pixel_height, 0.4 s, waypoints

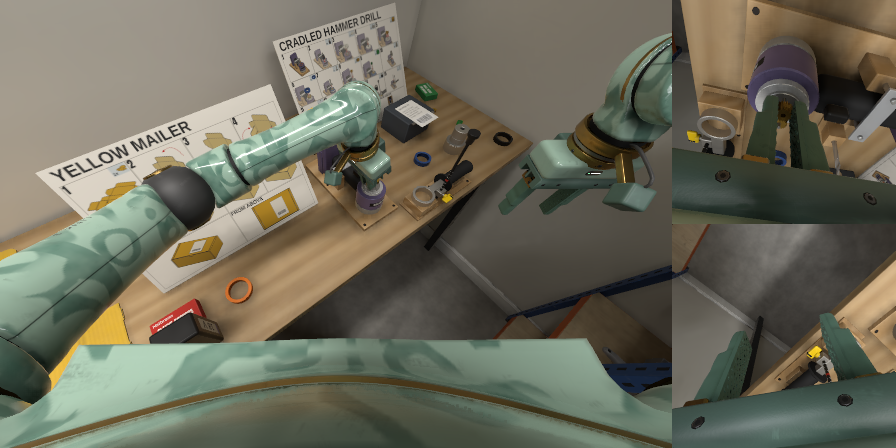R 322 335 235, -1 100 0, -100 -1 -1, 61. L 75 436 376, 23 96 16, -60 1 80, 12. Base. Camera 554, 0 86 51, 100 0 0

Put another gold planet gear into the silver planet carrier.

R527205219 L367183109500500499515 B500500500
